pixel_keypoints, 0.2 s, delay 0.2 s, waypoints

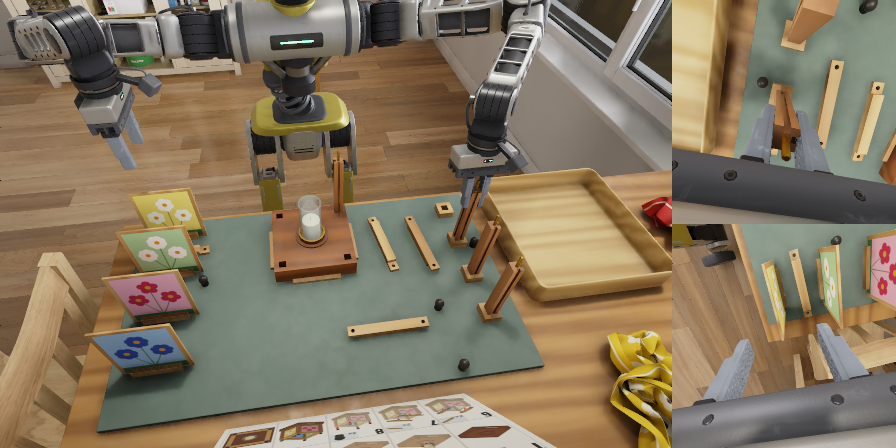R -374 -136 717, 0 66 75, 14 74 -65, 65. L 283 -49 810, 3 78 63, -99 11 -9, 19. Base. Camera 732, 0 -66 -75

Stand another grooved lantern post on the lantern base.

R268299501301368501292410501 L651366469633449473643447471 B500500500
